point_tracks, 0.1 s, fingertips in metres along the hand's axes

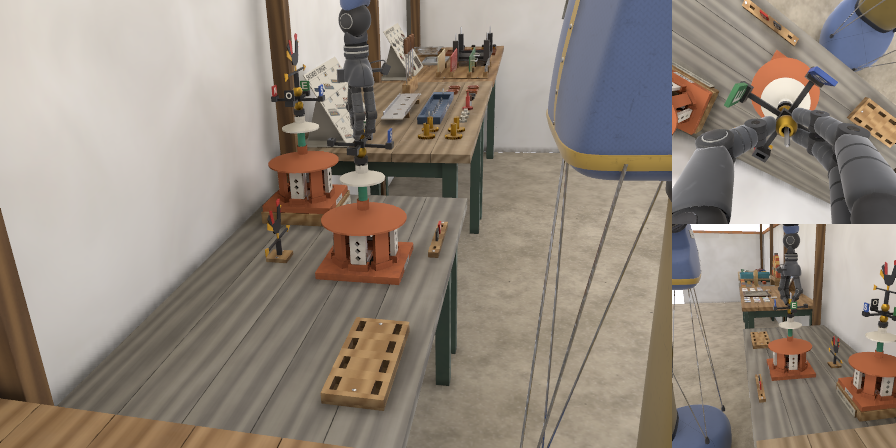R 60 -236 1662, 6 92 38, 25 35 -90, 19, tips 0 -21 176, 15 20 178, -15 22 178. Base. Camera 784, -6 -92 -38
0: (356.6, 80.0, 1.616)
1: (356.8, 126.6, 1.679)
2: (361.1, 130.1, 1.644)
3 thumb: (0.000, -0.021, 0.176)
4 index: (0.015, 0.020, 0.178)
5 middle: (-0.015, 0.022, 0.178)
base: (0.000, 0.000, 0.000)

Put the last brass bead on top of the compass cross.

0: (357.1, 82.4, 1.619)
1: (358.0, 129.5, 1.675)
2: (360.7, 131.7, 1.653)
3 thumb: (0.000, -0.010, 0.172)
4 index: (0.015, 0.011, 0.175)
5 middle: (-0.015, 0.013, 0.175)
